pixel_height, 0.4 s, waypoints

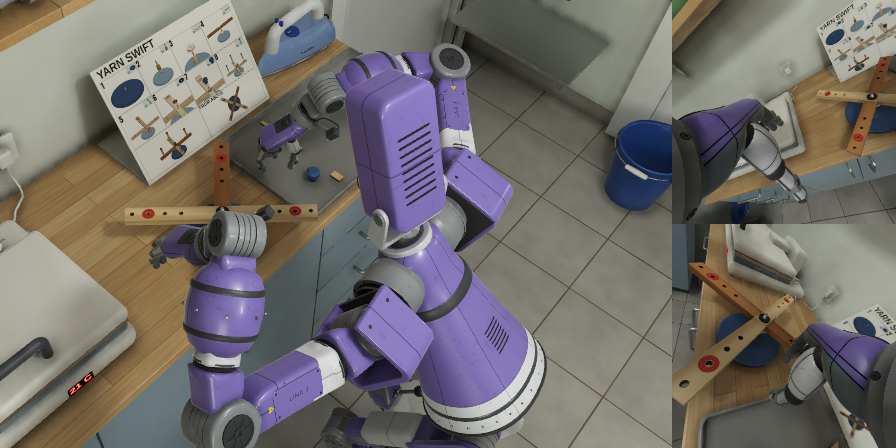R -30 1324 1154, -1 100 0, -98 -1 -22, 31, tips 15 14 125, 15 77 125, 6 44 74, -10 40 66. L -156 1129 741, 0 100 0, 87 0 -50, 96, tips 15 12 123, 21 -106 124, 4 -106 125, -13 -107 122. Base. Camera 1465, 6 80 60, 100 -8 0

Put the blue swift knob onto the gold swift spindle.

R306152120500465499497t500502500i500498500m500500501r500500501 L193268336500500500500 B500500500
